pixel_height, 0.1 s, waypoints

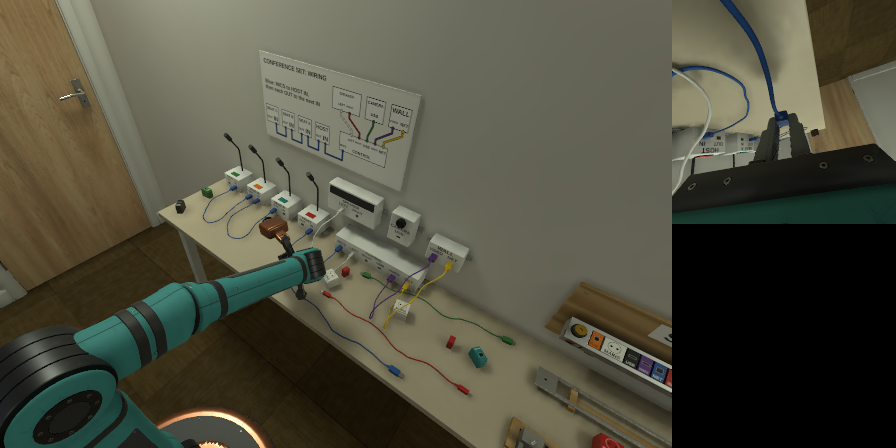R -148 809 706, -48 69 54, -76 -1 -65, 15. Base. Camera 880, 3 65 76, 100 -5 0

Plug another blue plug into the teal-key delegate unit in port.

R266251079502526500485 B500500500
